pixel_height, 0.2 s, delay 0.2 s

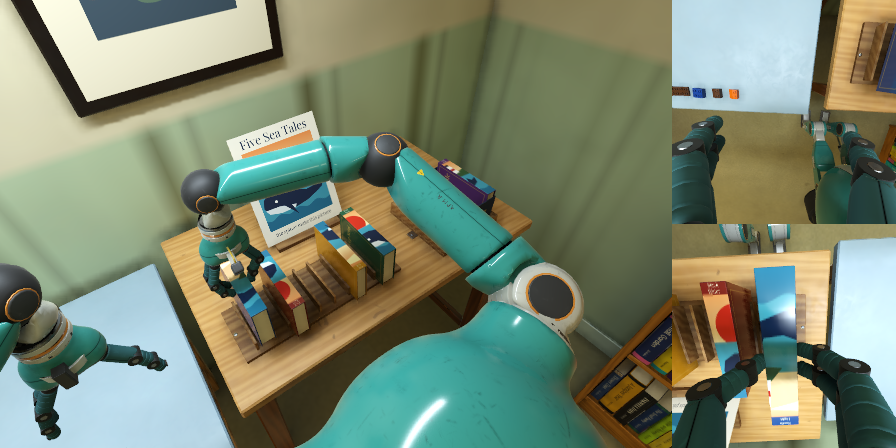R -230 615 467, 0 100 -1, -83 -1 -56, 28, tips 0 -26 145, 12 19 147, -12 19 146. L -361 543 224, 0 100 0, 83 0 56, 126, tips 0 75 145, 12 -74 147, -12 -74 147. Base. Camera 783, -4 70 71, 100 5 0

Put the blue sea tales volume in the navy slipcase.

R243250242500500500485t500525490i500480492m500481492 L105391240 B500500500
